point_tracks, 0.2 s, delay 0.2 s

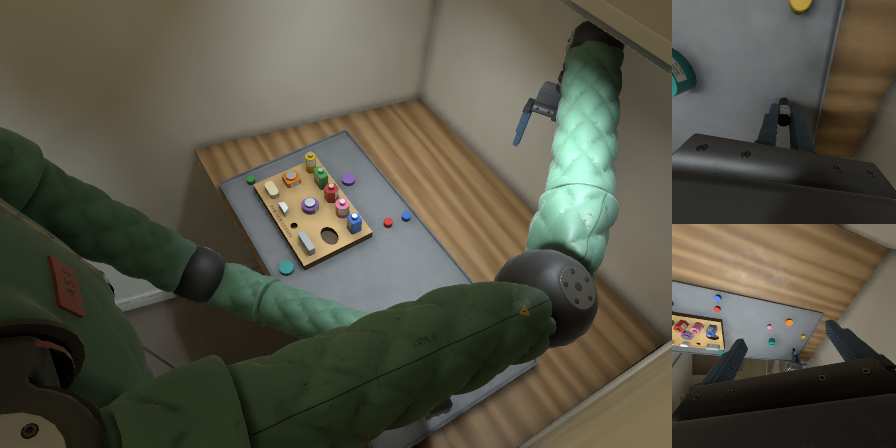R 418 -147 973, -10 75 65, 85 40 -33, 110. L 172 356 1003, 1 57 82, 32 78 -54, 16. Camera 1085, -1 -57 -82
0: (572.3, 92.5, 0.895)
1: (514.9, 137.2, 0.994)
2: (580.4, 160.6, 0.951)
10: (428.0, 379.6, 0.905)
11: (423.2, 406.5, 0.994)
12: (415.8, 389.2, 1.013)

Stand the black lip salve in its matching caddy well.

0: (572.2, 92.4, 0.895)
1: (514.8, 137.2, 0.994)
2: (580.4, 160.5, 0.951)
10: (416.3, 354.9, 0.899)
11: (410.9, 380.4, 0.992)
12: (406.9, 371.0, 1.003)
